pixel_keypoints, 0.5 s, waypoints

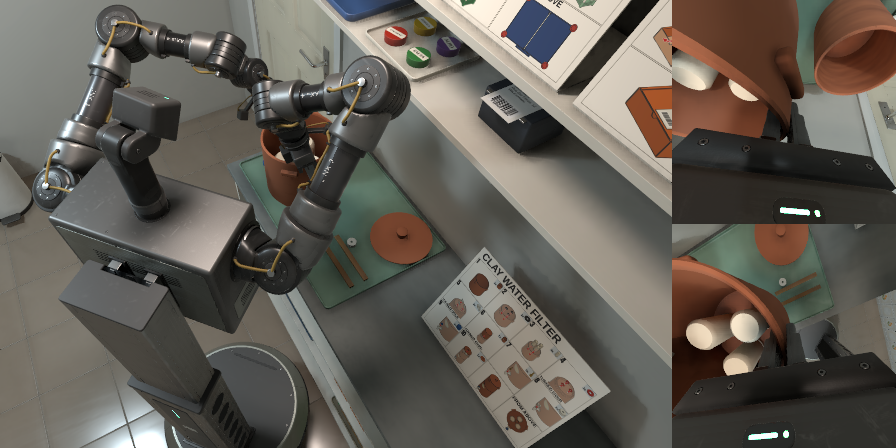R -62 -132 1239, 24 51 83, 30 77 -56, 9. L -115 -281 1346, 46 40 79, -30 -77 56, 10. Base. Camera 1317, 1 -58 -81

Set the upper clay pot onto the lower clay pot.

R461349517474391515476400519 L430289523454325519456332524
